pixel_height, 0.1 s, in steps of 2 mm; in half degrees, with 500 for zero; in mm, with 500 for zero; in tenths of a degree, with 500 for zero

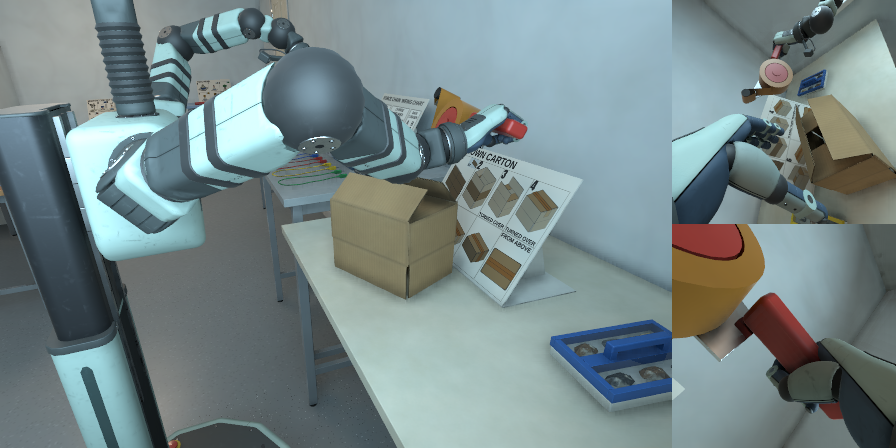R 298 135 668, 87 46 16, 45 -89 10, 0, tips 30 52 87, 16 29 69, 4 28 63, -8 28 65. L -38 96 1015, 10 99 -6, -85 12 52, 81, tips 13 10 103, 18 -89 104, 3 -89 105, -11 -90 102. Base. Camera 1282, -2 38 93, 100 5 0

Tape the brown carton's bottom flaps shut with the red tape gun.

R518137575502500501500t499502499i501508476m500510482r499509476 L321103593t500500500i500500500m500500500r500500500 B500500500
